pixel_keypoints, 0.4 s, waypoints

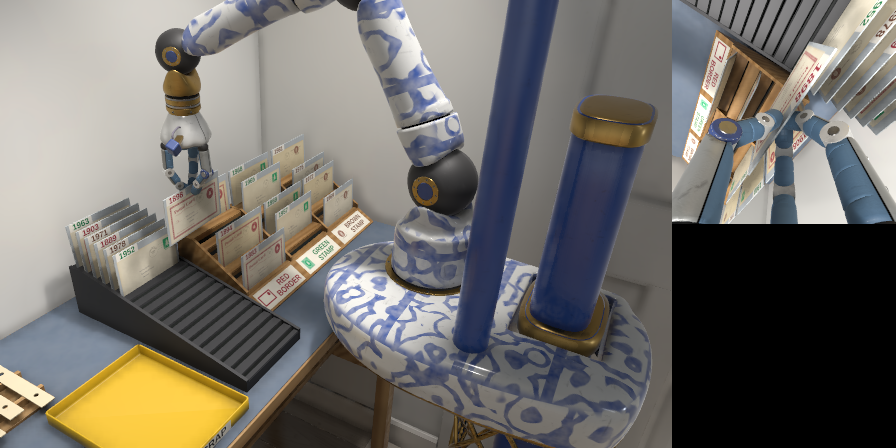R -275 -72 1067, -4 86 50, -87 -28 41, 0, tips 0 -10 147, 5 4 147, -7 4 146. Base. Camera 704, 3 -88 -47

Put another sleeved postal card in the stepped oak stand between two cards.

R382356567392441565384438564t500509496i489492493m511494493 B500500500
